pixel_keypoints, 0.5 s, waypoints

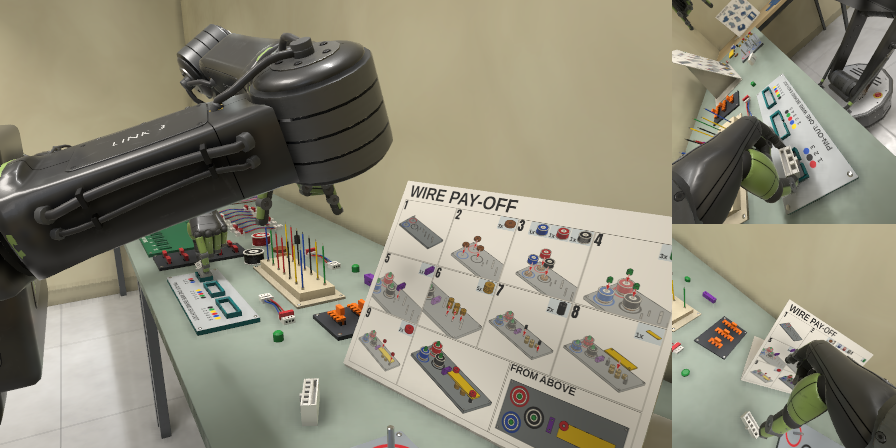R -45 -18 768, 5 97 24, 91 -14 40, 65, tips 15 -9 124, 15 99 126, 6 43 74, -10 40 66, -22 39 60. L -295 90 1268, 3 97 24, -42 -20 88, 23, tips 13 -20 124, 14 -71 125, 6 -45 62, -10 -43 56, -22 -42 51. Base. Camera 424, -5 -97 -24

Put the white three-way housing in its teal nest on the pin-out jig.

R461343501435486500496472502t500500500i500503499m500500500r500500501l501500500 L364484501366559496369565506t502479495i503521494m500501501r500500500l500500500 B500500500
